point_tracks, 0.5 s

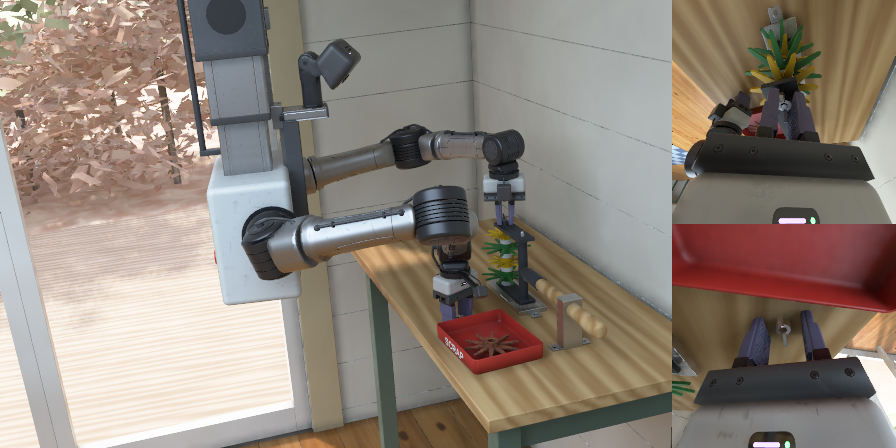R 278 208 1895, 9 94 33, -80 27 -53, 40. L 403 -15 1963, 9 94 33, 97 -2 -23, 15. Base. Camera 868, -10 -94 -33
0: (453.7, 265.7, 1.855)
1: (465.5, 309.6, 1.911)
2: (446.6, 318.2, 1.879)
10: (502.9, 168.2, 1.924)
11: (511.9, 216.6, 1.959)
12: (496.8, 216.9, 1.967)
base: (0.000, 0.000, 0.000)

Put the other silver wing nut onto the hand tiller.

0: (453.8, 265.6, 1.855)
1: (459.4, 312.3, 1.900)
2: (453.1, 315.2, 1.890)
10: (503.2, 168.1, 1.925)
11: (517.5, 216.5, 1.956)
12: (491.7, 216.8, 1.971)
